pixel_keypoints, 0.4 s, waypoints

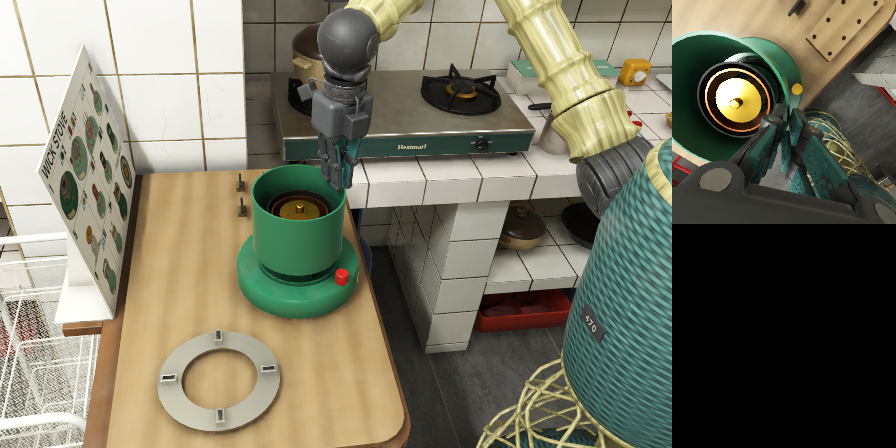R 1 -83 1034, -7 78 62, 83 -30 47, 6. Camera 800, 6 -77 -63

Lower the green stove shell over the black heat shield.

R505341510495438511505433508
